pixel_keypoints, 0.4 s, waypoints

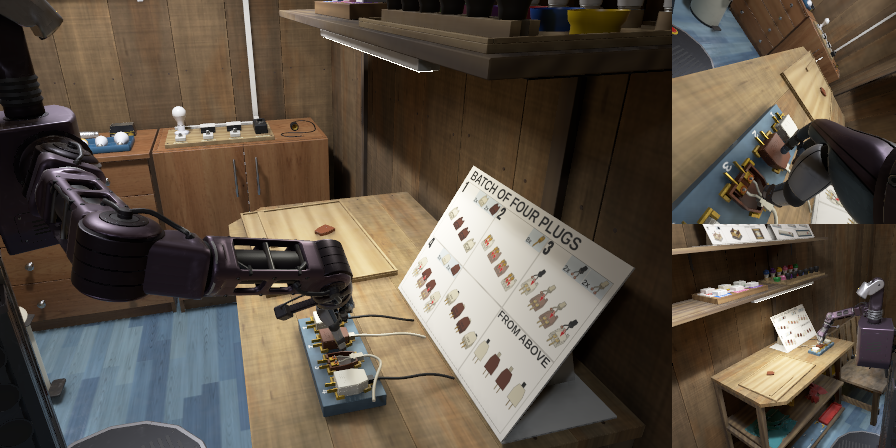R 2 186 842, 29 88 39, -23 -33 92, 28, tips 13 11 105, 14 68 106, 5 37 62, -8 34 55, -18 33 50. Base. Camera 587, -2 -91 -42

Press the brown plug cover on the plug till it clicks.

R479571499504671501497650496t500500500i499499500m500500500l500500500 B500500500
